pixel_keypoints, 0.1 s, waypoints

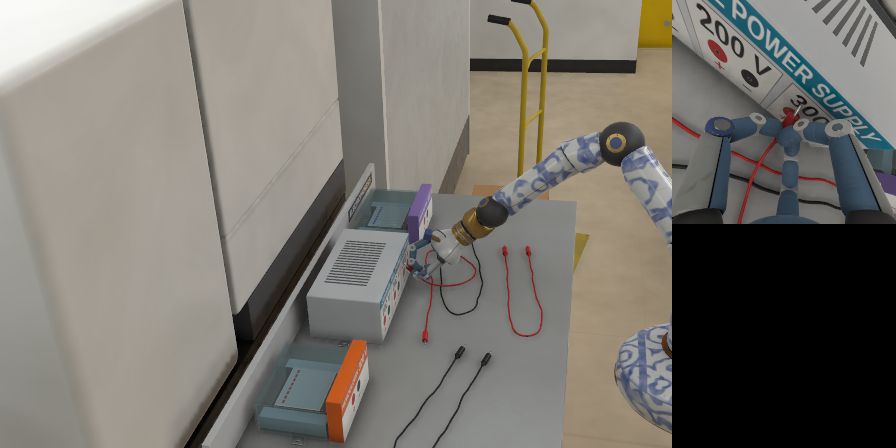R 189 118 2029, -71 59 39, 5 -51 86, 0, tips 0 -11 133, 0 0 124, -2 12 132. Base. Camera 1109, -7 -88 -47

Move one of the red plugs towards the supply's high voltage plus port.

R612528500575574498575566501t500496499i512507508m493498499 B500500500
